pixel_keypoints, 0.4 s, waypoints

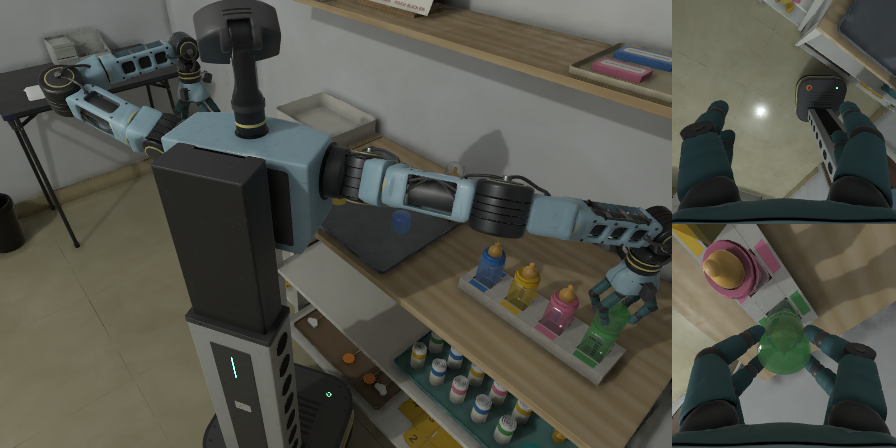R 577 183 946, 1 78 63, 100 -3 2, 37, tips 19 -26 130, 19 27 130, -19 27 131, -19 -28 130. L -395 -288 1330, 0 78 62, 94 21 -27, 112, tips 19 66 131, 19 -66 131, -19 -66 131, -19 66 131. Base. Camera 893, 0 -78 -62

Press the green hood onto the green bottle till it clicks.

R795576512762637511781636511t499524492i501462482m501461482r500538483 L356291500384356500345346499 B500500500
